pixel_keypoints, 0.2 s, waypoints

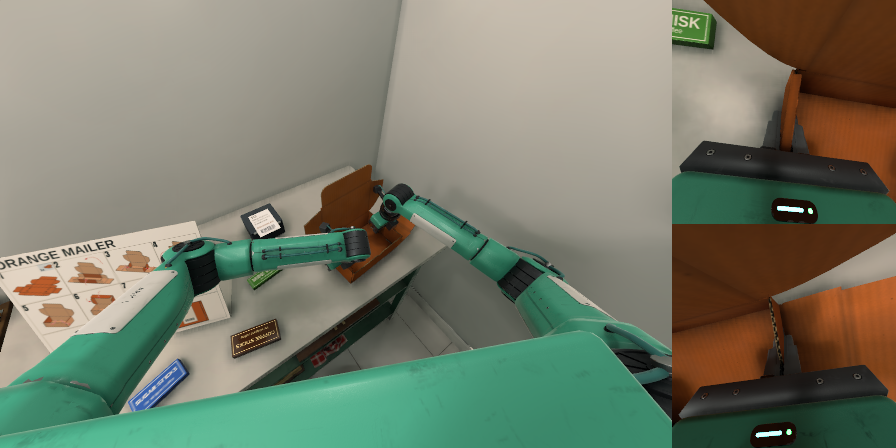R 158 21 859, -15 48 87, 81 -45 39, 2. L -14 122 765, -31 32 90, 77 -47 43, 10. Base. Head -9 49. Camera 675, 0 -66 -75

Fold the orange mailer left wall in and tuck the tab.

R550486508538511509540509504 L507549535496555526491559532 B500500500
